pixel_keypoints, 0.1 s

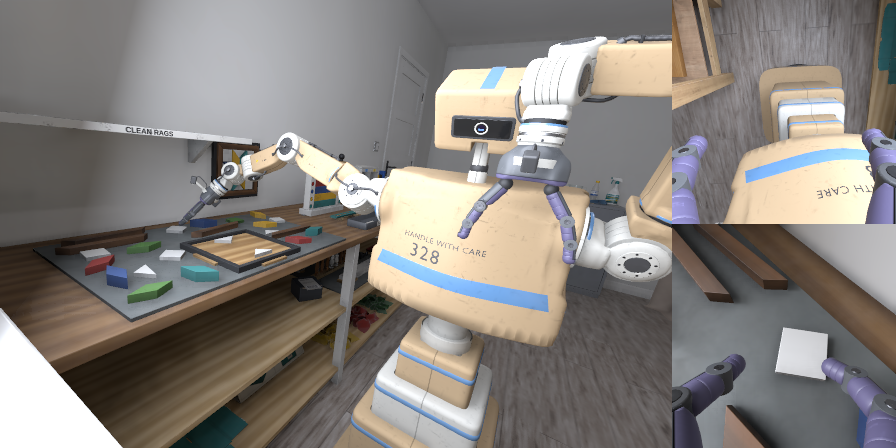R -535 -17 1090, -72 69 -3, -28 -25 93, 64, tips 0 -41 146, 0 40 147. L 281 28 487, -11 96 24, -83 -22 51, 126, tips 0 75 146, 0 -74 147. Base. Camera 1145, 11 -96 -24

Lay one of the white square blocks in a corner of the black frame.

R368458503338495505347485516t500501500i500500500 L695411500 B500500500
